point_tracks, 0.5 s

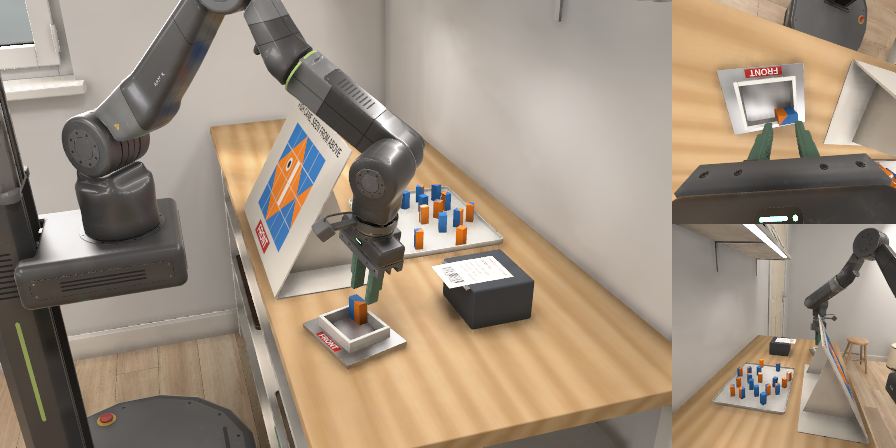R 46 104 1110, -8 79 60, -52 -55 66, 31. Base. Camera 650, -3 -90 -43
0: (372.1, 229.0, 1.038)
1: (372.4, 297.2, 1.093)
2: (355.2, 277.8, 1.127)
base: (0.000, 0.000, 0.000)

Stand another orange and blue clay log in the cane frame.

0: (404.7, 183.7, 1.134)
1: (403.3, 248.0, 1.190)
2: (387.9, 233.5, 1.220)
